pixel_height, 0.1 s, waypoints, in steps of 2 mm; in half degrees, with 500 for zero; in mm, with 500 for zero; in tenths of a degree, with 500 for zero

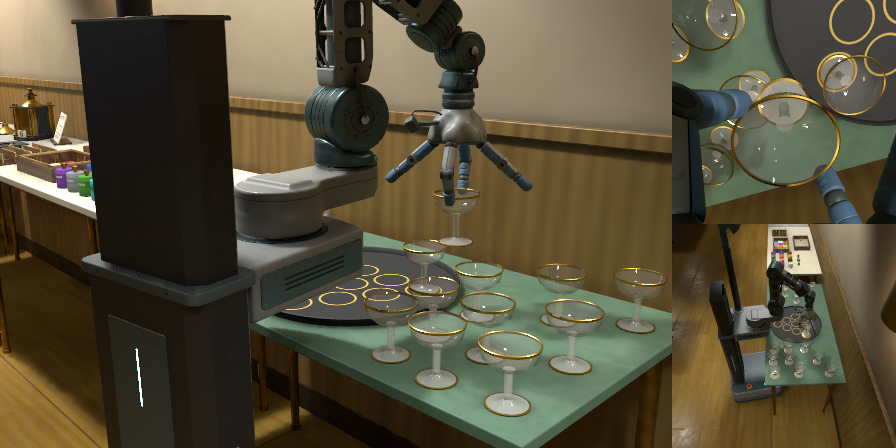R 224 292 1317, 0 100 -1, 39 0 92, 82, tips 0 -48 157, 130 0 132, 0 53 158, -130 0 132. Base. Camera 1227, 0 26 97, 100 2 0

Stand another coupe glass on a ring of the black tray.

R443188468501500500486t500506499i500500500m500491499r500500500 B500500500
